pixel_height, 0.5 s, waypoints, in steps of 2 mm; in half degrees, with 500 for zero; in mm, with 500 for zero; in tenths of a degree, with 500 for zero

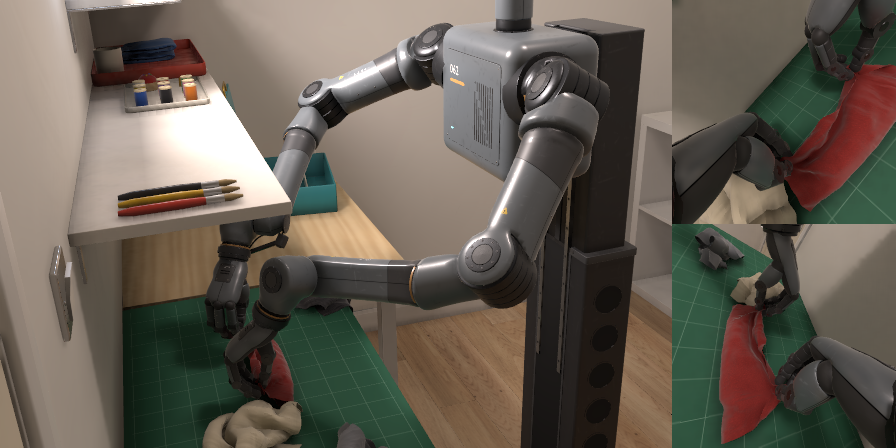R -236 741 1294, 4 100 7, -36 8 -93, 0, tips 17 43 121, 24 57 124, 6 57 124, -13 52 121. L -178 753 1126, 19 98 1, 98 -19 1, 0, tips 17 -43 121, 24 -57 124, 6 -55 124, -13 -51 121. Base. Camera 1581, -2 38 93, 100 6 0

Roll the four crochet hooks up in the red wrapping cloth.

R227341408502504499500t502511496i499491497m500495498r500500500 L249392405500500494500t502489495i499511496m500503499r500500500 B500500500
